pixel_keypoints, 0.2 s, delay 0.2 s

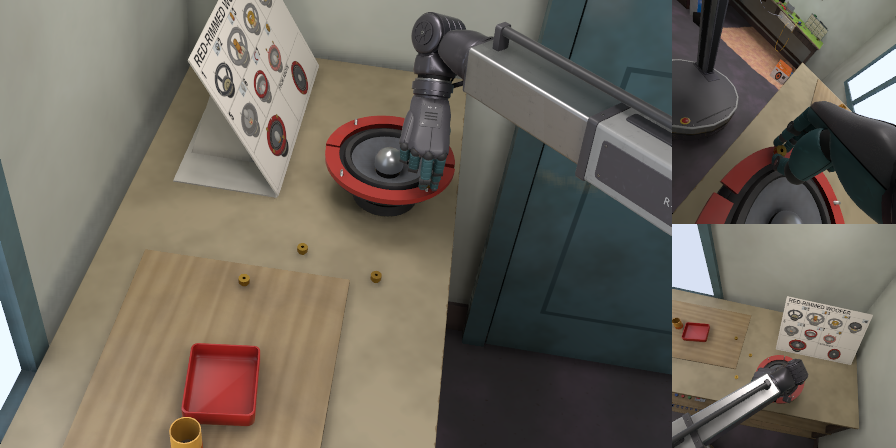R 153 -74 1441, -6 72 69, -11 68 -72, 9, tips 15 34 121, 24 58 122, 6 60 122, -8 29 64, -17 31 56. Base. Camera 1059, 7 -72 -70

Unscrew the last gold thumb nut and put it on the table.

R602343499592425496590436501t502509498i499495499m500497499r499500499l501500500 B500500500
